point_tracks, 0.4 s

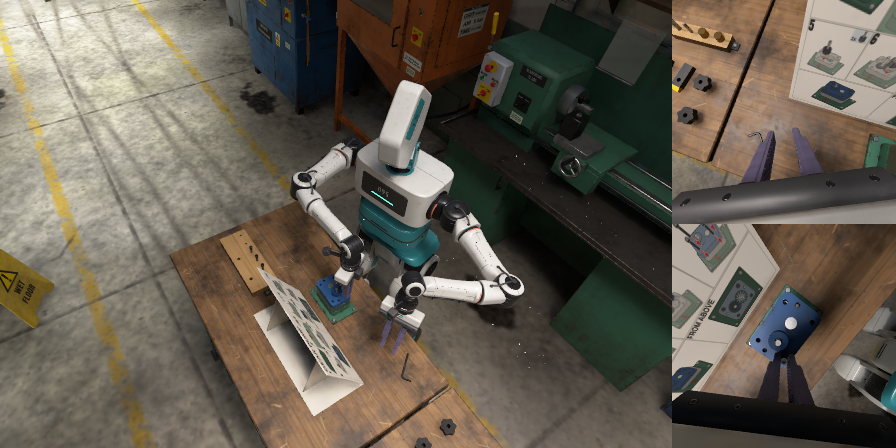R 38 242 1577, -5 66 75, 49 -64 59, 12. L 169 391 1418, -21 84 50, -86 -41 32, 32. Base. Camera 2310, 4 -66 -75
0: (348.0, 271.5, 1.488)
1: (343.6, 294.4, 1.568)
2: (347.9, 287.8, 1.587)
10: (398.5, 317.8, 1.357)
11: (380.6, 341.1, 1.426)
12: (395.1, 349.2, 1.409)
base: (0.000, 0.000, 0.000)

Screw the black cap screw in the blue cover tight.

0: (348.3, 268.4, 1.476)
1: (347.4, 294.0, 1.550)
2: (344.5, 282.9, 1.581)
10: (398.4, 317.6, 1.357)
11: (380.6, 341.0, 1.426)
12: (395.1, 349.1, 1.410)
